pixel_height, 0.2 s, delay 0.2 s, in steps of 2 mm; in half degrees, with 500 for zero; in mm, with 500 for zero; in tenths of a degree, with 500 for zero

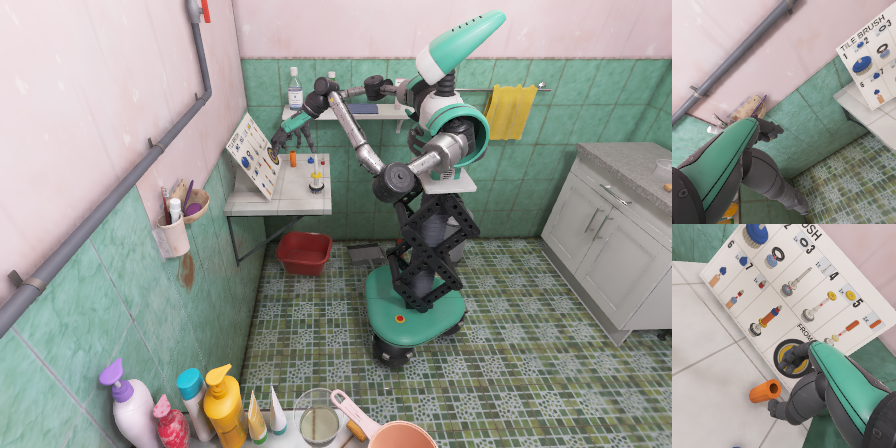R -221 730 1660, 0 100 -1, -93 0 -36, 48, tips 15 16 124, 24 78 125, 6 78 125, -10 40 66, -21 39 59. L -128 464 1034, 0 100 0, 100 0 2, 96, tips 15 12 123, 21 -106 124, 4 -106 125, -13 -107 122, -28 -104 102. Base. Camera 1660, 0 59 81, 100 -1 0

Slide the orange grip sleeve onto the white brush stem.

R291152449t500500500i500500500m500500500r500500501l501500500 L294149598 B500500500
